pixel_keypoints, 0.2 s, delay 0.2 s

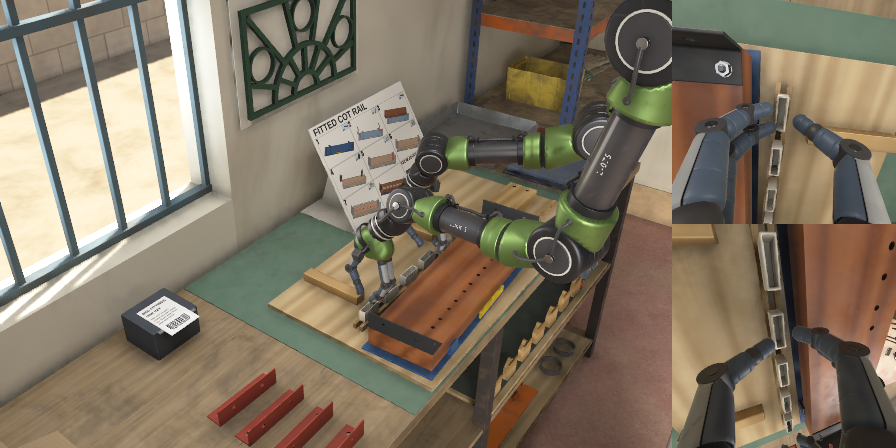R 215 43 1680, 24 90 37, 76 7 -65, 32, tips 0 -19 143, 12 17 145, -12 44 147. L 68 146 1520, -10 92 39, -81 -31 51, 19, tips 0 18 143, 12 -20 145, -12 -15 145. Base. Camera 1033, -2 -84 -54

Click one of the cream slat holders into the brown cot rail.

R579457500581524499597527502t500496502i500504501m500483500 L537524501522593503540605499t500505502i500498501m500494502 B500500500
